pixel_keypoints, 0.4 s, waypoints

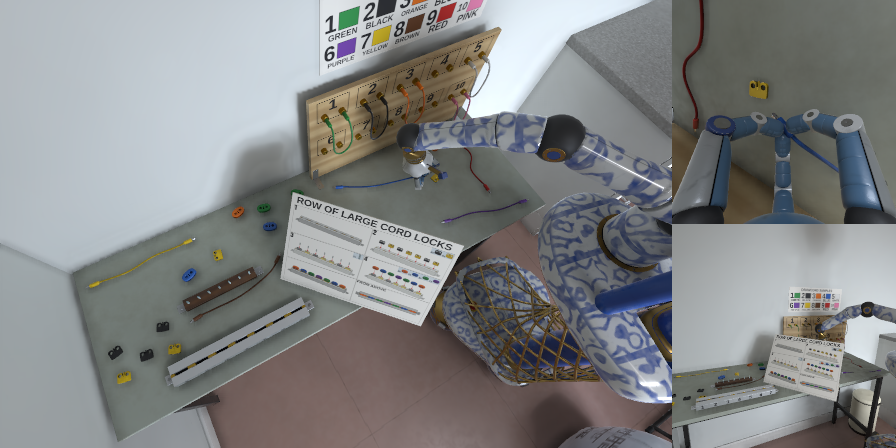R 276 -155 1143, 33 27 90, -89 41 20, 7, tips 0 -9 131, 11 5 132, -11 5 132. Base. Camera 1016, 4 -41 -91

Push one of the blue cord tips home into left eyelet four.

R607361361603384387598389382t500501500i489499493m510498493 B500500500
